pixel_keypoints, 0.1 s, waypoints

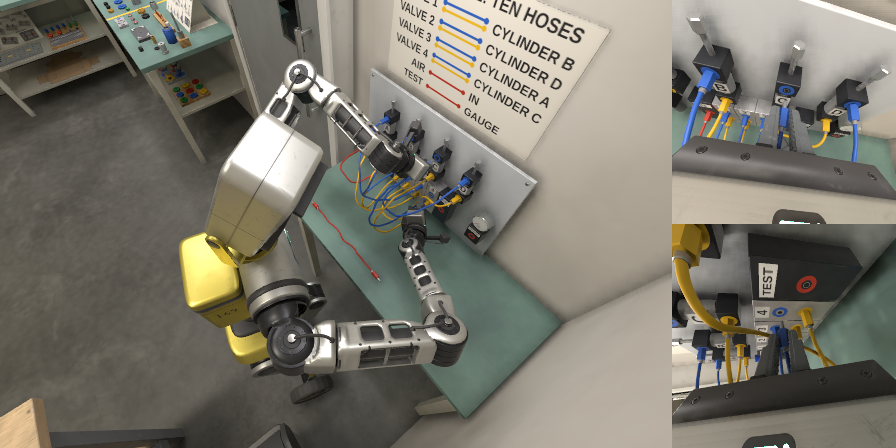R 276 -64 1022, 31 -67 67, 25 74 62, 14. L 256 -172 900, 67 -7 74, 58 67 -46, 15. Base. Camera 986, -5 -53 -84

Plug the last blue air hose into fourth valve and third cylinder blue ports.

R580504506585463510586470501 L570400505593409508589403501 B500500500
